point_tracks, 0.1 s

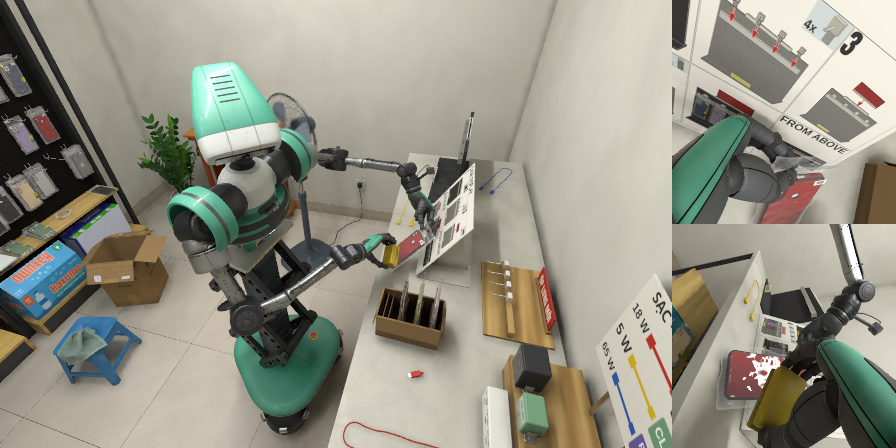R 180 109 1228, 76 46 46, 24 -85 47, 71, tips 15 3 124, 21 89 125, 4 90 125, -12 90 121, -27 85 109. L 318 12 1262, -20 93 -31, -81 -33 -49, 0, tips 17 -41 124, 25 -54 125, 8 -53 124, -10 -43 56, -22 -42 51. Base. Camera 1828, -5 -77 -63
0: (361.0, 238.9, 1.173)
1: (383.3, 265.5, 1.207)
2: (387.6, 242.5, 1.249)
3: (0.015, 0.003, 0.124)
4: (0.021, 0.089, 0.125)
5: (0.004, 0.090, 0.125)
6: (-0.012, 0.090, 0.121)
7: (-0.027, 0.085, 0.109)
10: (425.8, 196.6, 1.300)
11: (420.2, 225.5, 1.258)
12: (423.9, 227.3, 1.267)
13: (0.017, -0.041, 0.124)
14: (0.025, -0.054, 0.125)
15: (0.008, -0.053, 0.124)
16: (-0.010, -0.043, 0.056)
17: (-0.022, -0.042, 0.051)
base: (0.000, 0.000, 0.000)

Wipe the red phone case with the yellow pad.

0: (364.6, 244.0, 1.127)
1: (388.0, 269.4, 1.164)
2: (391.6, 249.4, 1.200)
3: (0.016, 0.018, 0.124)
4: (0.021, 0.081, 0.125)
5: (0.004, 0.086, 0.125)
6: (-0.012, 0.088, 0.122)
10: (425.9, 196.7, 1.300)
11: (420.3, 225.5, 1.257)
12: (424.0, 227.3, 1.267)
13: (0.021, -0.062, 0.115)
14: (0.021, -0.043, 0.120)
15: (0.005, -0.041, 0.117)
16: (-0.010, -0.043, 0.055)
17: (-0.021, -0.042, 0.051)
